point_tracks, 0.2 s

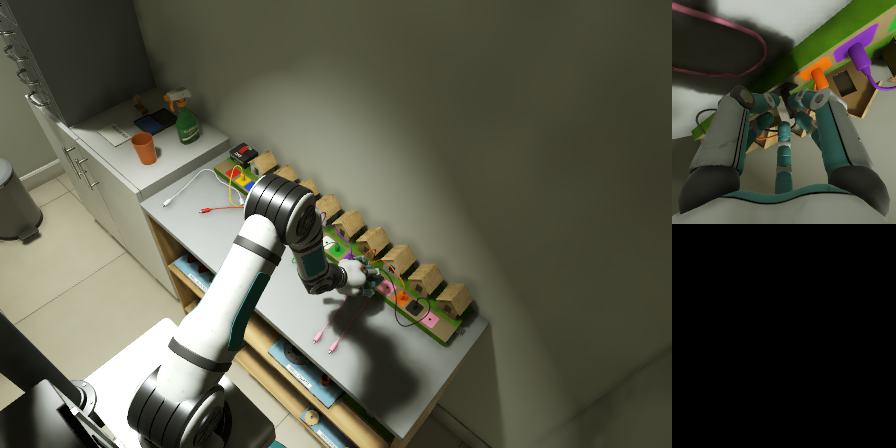R 95 157 1356, 58 10 81, 50 -83 -26, 28, tips 0 -22 146, 21 -7 147, 13 18 147, -13 18 147, -21 -7 146. Base. Camera 1203, 6 -64 -77
0: (344.4, 276.4, 1.259)
1: (363.3, 283.1, 1.362)
2: (371.8, 270.0, 1.350)
3: (0.000, -0.022, 0.146)
4: (0.021, -0.007, 0.147)
5: (0.013, 0.018, 0.147)
6: (-0.013, 0.018, 0.147)
7: (-0.021, -0.007, 0.146)
base: (0.000, 0.000, 0.000)

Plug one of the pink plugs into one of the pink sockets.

0: (341.7, 278.2, 1.216)
1: (355.3, 288.3, 1.324)
2: (364.9, 274.9, 1.318)
3: (0.000, -0.021, 0.146)
4: (0.020, -0.006, 0.147)
5: (0.013, 0.018, 0.146)
7: (-0.021, -0.007, 0.147)
